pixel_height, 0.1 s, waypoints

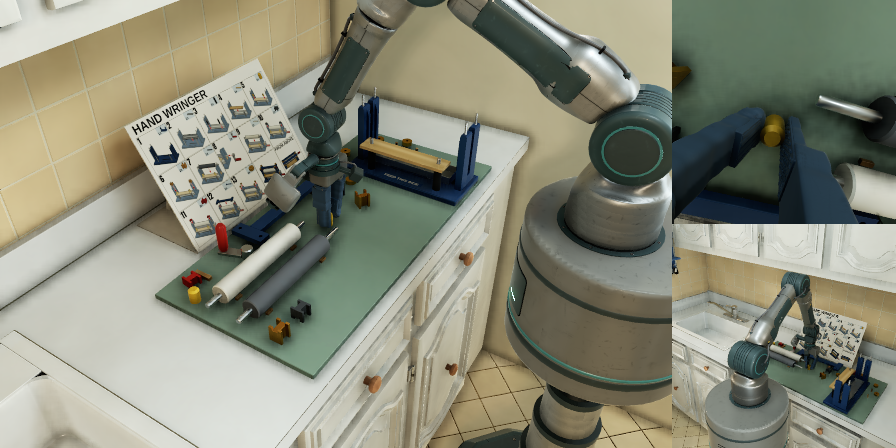R -37 820 1123, 0 100 0, -54 0 -84, 20. Base. Camera 852, -1 60 80, 100 2 0

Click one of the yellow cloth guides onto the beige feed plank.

R324209052500501500491 B500500500
